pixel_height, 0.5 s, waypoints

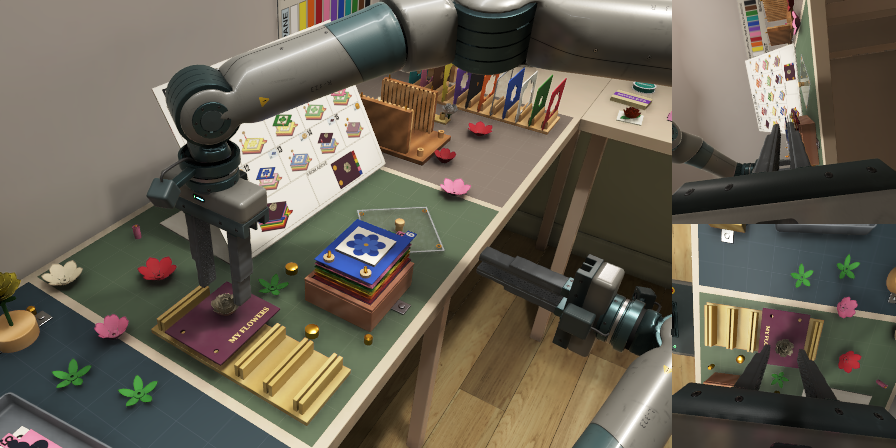R -135 546 602, 0 100 0, -83 0 55, 51. L 231 551 662, -79 0 61, 0 100 0, 13. Base. Camera 631, 1 59 81, 100 -2 0

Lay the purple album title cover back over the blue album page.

R226301053 L488262080 B500500500
